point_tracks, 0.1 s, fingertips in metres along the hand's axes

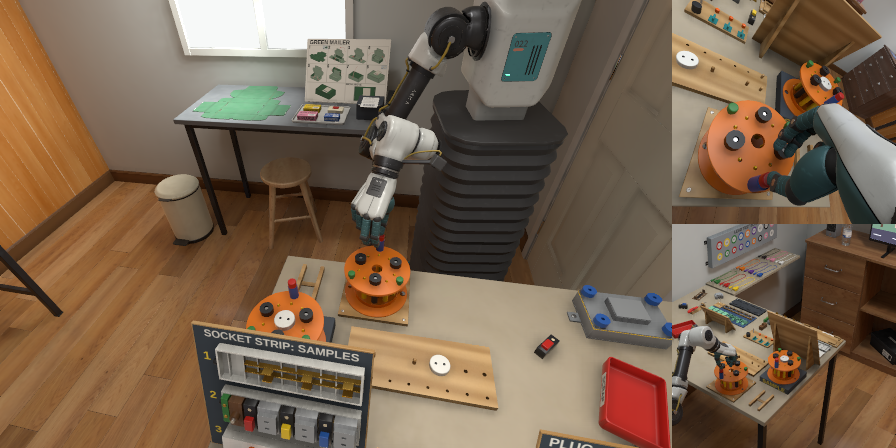R 93 27 779, 4 76 65, -52 57 -63, 25, tips 15 27 124, 24 67 126, 6 66 125, -10 42 63, -22 40 58. Base. Camera 685, -4 -76 -65
0: (378.5, 191.5, 0.701)
1: (380.5, 229.1, 0.794)
2: (371.7, 240.8, 0.765)
3 thumb: (0.015, 0.027, 0.124)
4 index: (0.024, 0.067, 0.126)
5 middle: (0.006, 0.066, 0.125)
6 ring: (-0.010, 0.042, 0.063)
7 little: (-0.022, 0.040, 0.058)
base: (0.000, 0.000, 0.000)

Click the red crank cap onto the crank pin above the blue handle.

0: (378.4, 196.1, 0.710)
1: (380.4, 232.5, 0.803)
2: (371.8, 244.3, 0.775)
4 index: (0.024, 0.067, 0.125)
5 middle: (0.006, 0.067, 0.125)
6 ring: (-0.010, 0.042, 0.064)
7 little: (-0.021, 0.040, 0.059)
